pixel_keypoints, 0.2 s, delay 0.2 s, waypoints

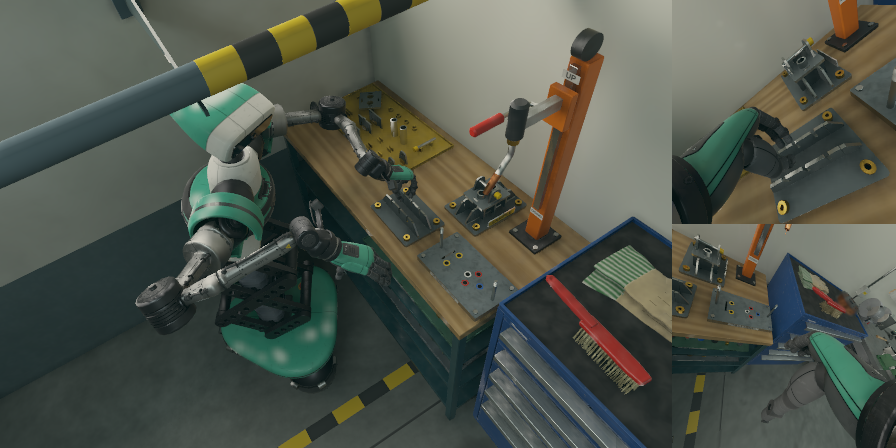R 64 122 1125, 15 64 76, 99 -9 -12, 96, tips 15 -12 123, 21 106 124, 4 106 125, -13 107 122, -28 104 102. L 227 -93 1504, 18 64 74, -87 46 -18, 16, tips 15 -31 125, 23 -62 125, 6 -62 125, -10 -41 63, -22 -39 58. Base. Camera 1217, -15 -64 -76

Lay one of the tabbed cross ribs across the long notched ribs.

R520529500502576500549570500 L559400526559443525565438524t500500500i500500500m500500500r500500501l500500500 B500500499
